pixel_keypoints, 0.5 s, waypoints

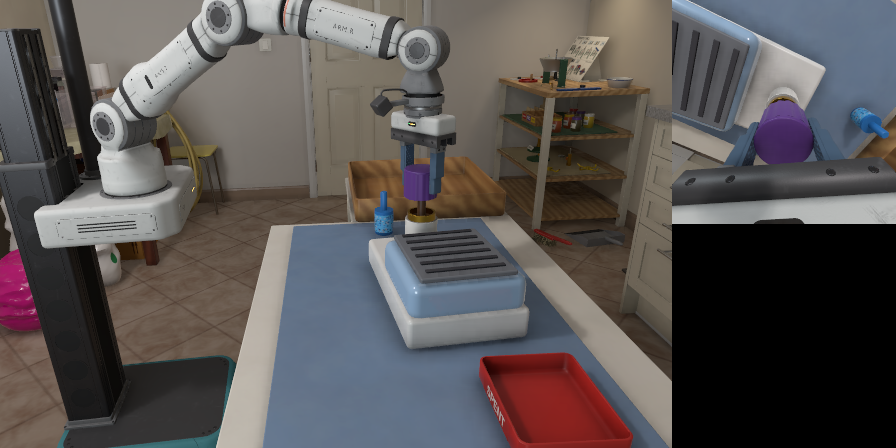R 151 -73 900, 4 93 37, -59 -27 76, 57. Base. Camera 444, -4 -93 -37

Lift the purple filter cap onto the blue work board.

R534311552550410572519407529
